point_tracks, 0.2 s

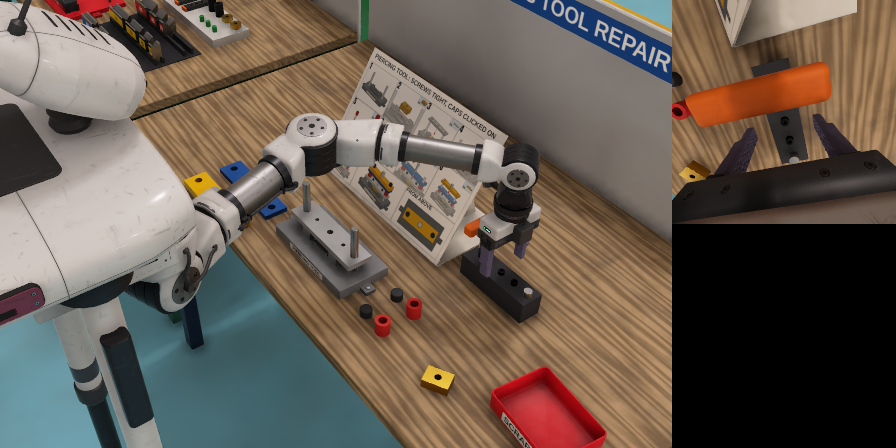R 318 69 1515, 1 75 66, 83 -38 42, 78. Base. Camera 1140, -1 -75 -66
0: (510.3, 211.4, 1.436)
1: (482.6, 269.6, 1.494)
2: (520.4, 249.3, 1.535)
base: (0.000, 0.000, 0.000)

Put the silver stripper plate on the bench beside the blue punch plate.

0: (506.4, 188.7, 1.407)
1: (478.4, 249.0, 1.465)
2: (517.0, 228.8, 1.506)
